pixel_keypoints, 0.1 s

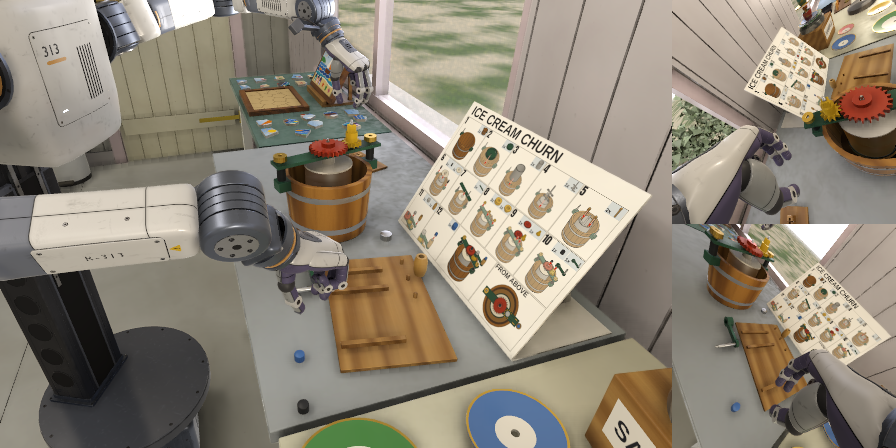R -37 102 633, 3 82 57, 68 -44 59, 25, tips 15 27 125, 24 67 126, 7 67 125, -10 40 66, -22 39 59. L 31 -300 1093, 0 85 53, -84 -29 46, 34, tips 15 -22 124, 24 -71 125, 6 -71 126, -10 -40 66, -22 -39 59. Base. Camera 1341, 0 -85 -53

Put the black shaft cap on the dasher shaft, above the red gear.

R459582456455696463477668460t500500500i500499499m500500499r500500499l500500500 L513236501502311502522318499t500500500i500500500m500500500r500500500l500500499 B500500500
